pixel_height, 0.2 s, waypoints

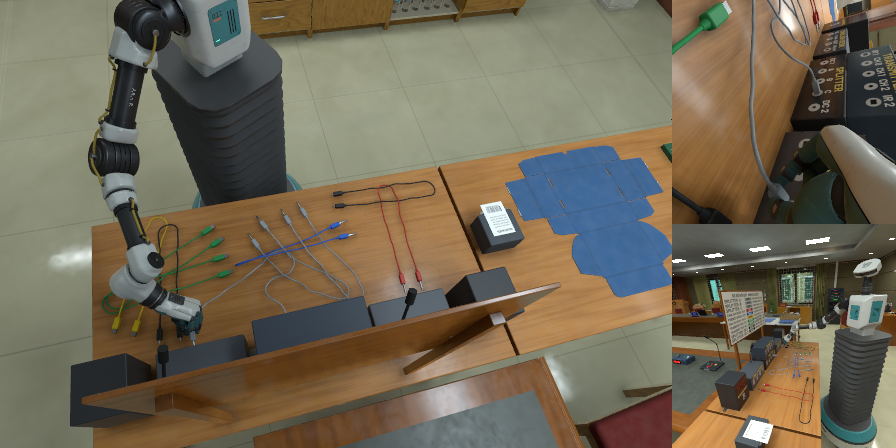R -292 1176 254, 11 82 -57, 98 0 18, 2, tips 14 35 124, 16 58 126, 7 45 63, -10 43 55, -22 42 51. Base. Camera 1231, 7 89 45, 100 -8 0

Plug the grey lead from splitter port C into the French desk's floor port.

R191333055500500500498t503517494i502481493m500500500r500500500l500500500 B500500500
